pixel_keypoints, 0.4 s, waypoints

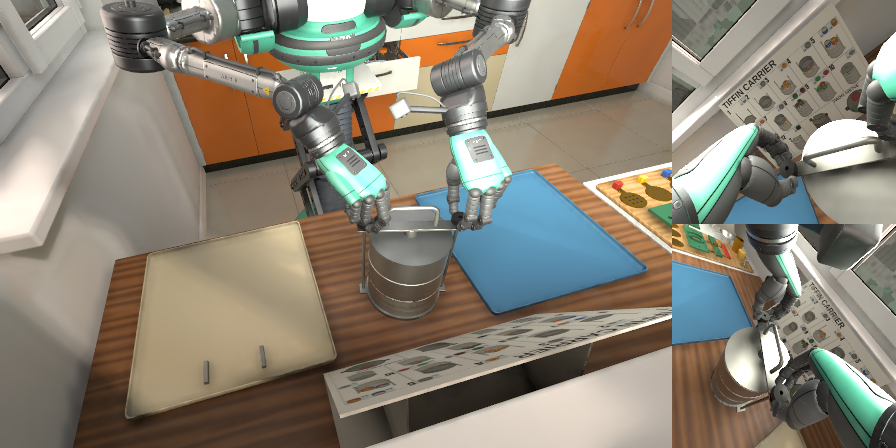R 48 -9 599, 5 71 70, 79 41 -47, 20, tips 15 28 124, 24 63 126, 6 64 125, -9 40 61, -21 40 56. L 209 -14 593, 5 70 71, -29 -67 69, 22, tips 16 -28 124, 23 -65 126, 6 -64 125, -10 -40 62, -21 -39 57. Base. Camera 624, -5 -71 -70

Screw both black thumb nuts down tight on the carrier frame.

R528402499523483497531497501t500507499i500497499m500497499r499501498l500500498 L638394500625479488621493509t499494499i500505499m500504499r500499497l500498497 B500500500
